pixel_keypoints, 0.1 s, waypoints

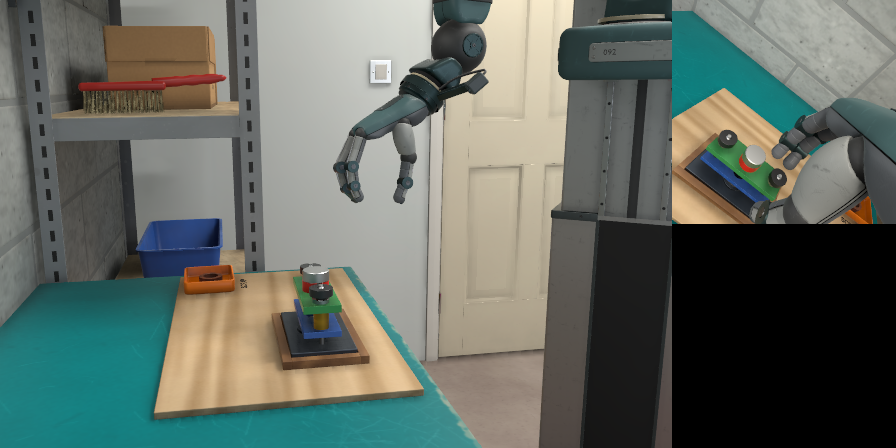R 57 -43 900, -3 100 6, -97 -2 -22, 44, tips 15 17 124, 24 76 125, 7 76 126. Base. Camera 350, -1 -98 -21

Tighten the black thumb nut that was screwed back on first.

done
